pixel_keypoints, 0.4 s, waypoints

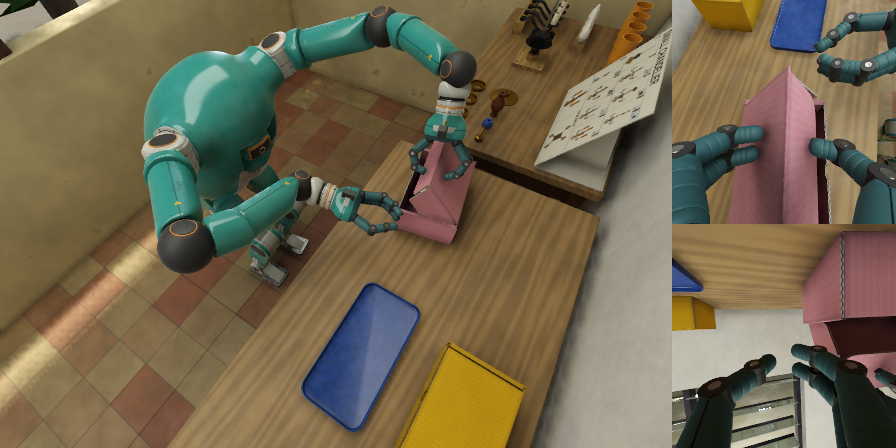R 134 -10 777, 94 34 -4, 32 -81 49, 16, tips 0 -17 146, 12 16 146, -12 16 147. L 239 -113 798, -7 89 45, -90 -25 36, 46, tips 0 33 129, 12 -28 130, -12 -33 130. Base. Camera 785, -6 -53 -84

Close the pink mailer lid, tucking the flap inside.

R505483419554520449555494456i500500500m500500500 L589361547580435532601437529t500497499i500500500m500504500 B500500500
